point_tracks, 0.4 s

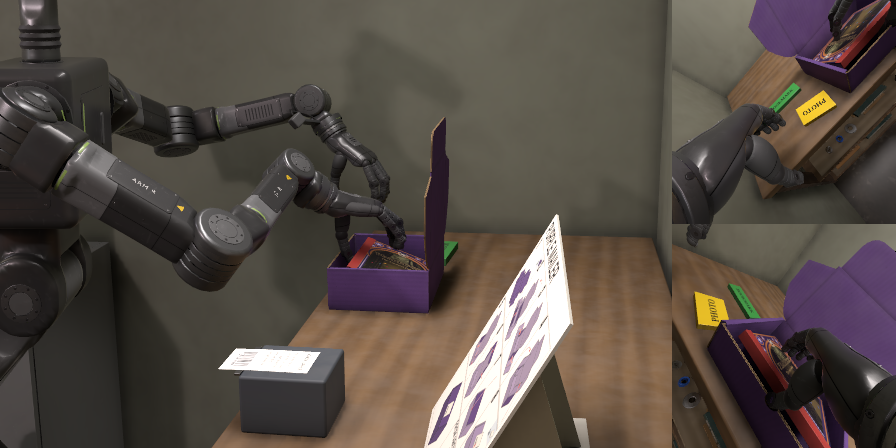R 67 48 1926, 32 90 29, 88 -39 26, 71, tips 15 4 124, 21 89 125, 4 89 125, -12 90 122, -28 92 108. L 41 -52 2198, 2 98 22, -88 -8 46, 80, tips 15 1 124, 21 -94 126, 4 -94 125, -13 -95 121, -28 -96 107. Base. Camera 1398, -2 -97 -22
0: (351.3, 189.1, 1.891)
1: (349.9, 259.7, 1.915)
2: (393.8, 239.7, 1.938)
3: (0.015, 0.004, 0.124)
4: (0.021, 0.089, 0.125)
5: (0.004, 0.089, 0.125)
6: (-0.012, 0.090, 0.122)
7: (-0.028, 0.092, 0.108)
10: (353.8, 140.2, 2.171)
11: (333.4, 196.1, 2.221)
12: (376.7, 199.7, 2.174)
13: (0.015, 0.001, 0.124)
14: (0.021, -0.094, 0.126)
15: (0.004, -0.094, 0.125)
16: (-0.013, -0.095, 0.121)
17: (-0.028, -0.096, 0.107)
base: (0.000, 0.000, 0.000)

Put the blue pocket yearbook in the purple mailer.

0: (359.2, 196.8, 1.895)
1: (348.8, 265.4, 1.923)
2: (392.1, 251.9, 1.947)
3: (0.015, 0.008, 0.124)
5: (0.004, 0.088, 0.125)
10: (353.9, 140.2, 2.171)
11: (333.3, 196.1, 2.221)
12: (376.8, 199.8, 2.174)
